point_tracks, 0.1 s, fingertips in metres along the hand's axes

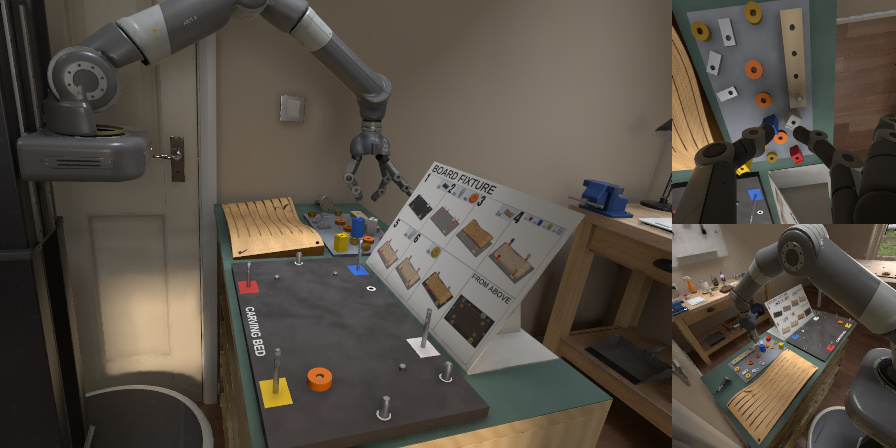R 91 -89 1168, -4 95 31, 99 0 14, 24, tips 0 -25 176, 30 122 159, 0 23 178, -30 122 159. Base. Camera 407, 9 -94 -32
0: (368.9, 150.9, 1.131)
1: (358.7, 192.4, 1.165)
2: (373.5, 192.5, 1.171)
3 thumb: (0.000, -0.025, 0.176)
4 index: (0.030, 0.122, 0.159)
5 middle: (0.000, 0.023, 0.178)
6 ring: (-0.030, 0.122, 0.159)
base: (0.000, 0.000, 0.000)

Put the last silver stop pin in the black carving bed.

0: (375.2, 157.7, 1.163)
1: (365.2, 197.7, 1.198)
2: (379.6, 197.7, 1.204)
4 index: (0.030, 0.125, 0.156)
5 middle: (0.000, 0.022, 0.178)
6 ring: (-0.030, 0.125, 0.156)
